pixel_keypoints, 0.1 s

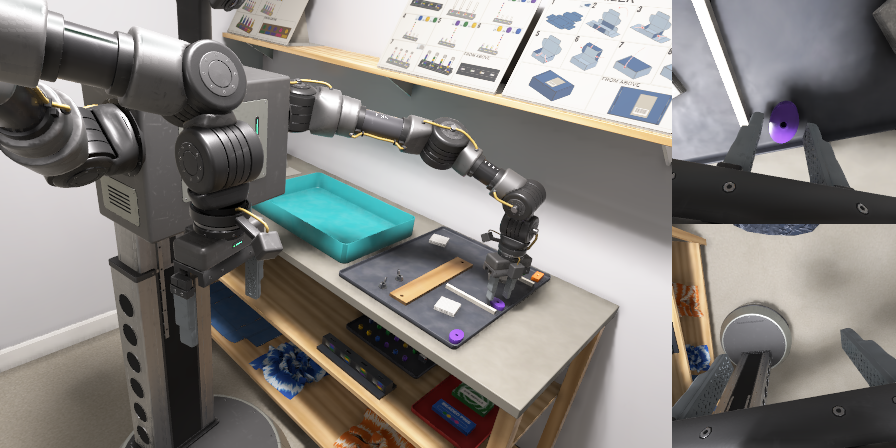R -146 112 615, -9 89 44, -49 35 -80, 110. L 437 188 1276, -9 89 45, 95 -5 31, 41. Base. Camera 733, 9 -89 -44

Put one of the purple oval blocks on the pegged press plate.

R385504500 L670554506669608506650612506 B500500500
